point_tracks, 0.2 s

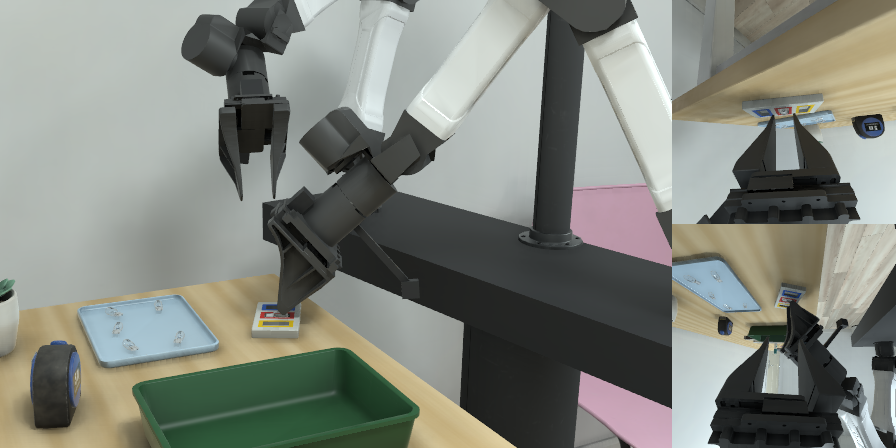R -104 -44 1145, 15 84 -53, 98 -7 17, 40. L -60 96 1068, -75 65 16, 1 25 -97, 24. Camera 1197, 1 -97 -26
0: (247.7, 119.3, 1.208)
1: (233.5, 190.9, 1.139)
2: (278.8, 188.2, 1.150)
10: (359.3, 238.4, 1.049)
11: (285.5, 307.3, 1.047)
12: (287.1, 295.3, 1.090)

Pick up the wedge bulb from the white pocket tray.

0: (247.5, 119.1, 1.207)
1: (233.4, 190.8, 1.139)
2: (278.7, 188.1, 1.149)
10: (359.7, 242.7, 1.051)
11: (285.3, 310.7, 1.049)
12: (286.9, 298.1, 1.092)
